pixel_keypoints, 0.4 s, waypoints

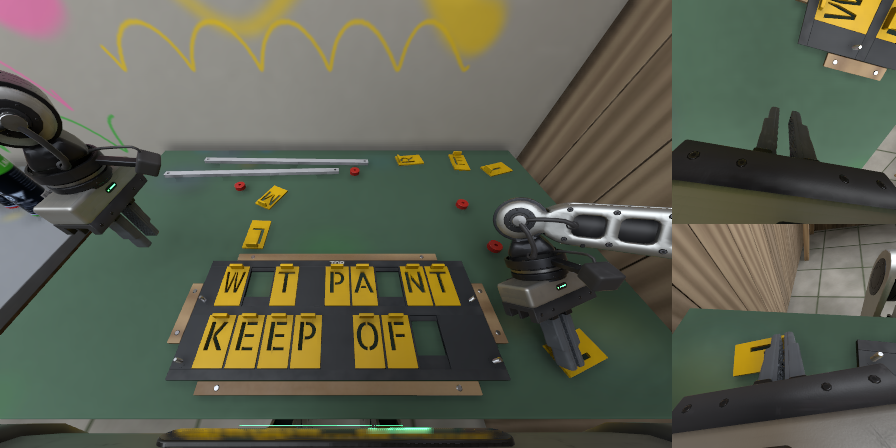R 333 190 322, 27 96 -8, -94 25 -21, 4. L -328 19 384, 0 65 76, 0 76 -65, 14. Base. Head 0 50. Camera 395, 0 -65 -76

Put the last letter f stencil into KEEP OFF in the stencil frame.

R715542429735678408721680421 L250432499 B500500500
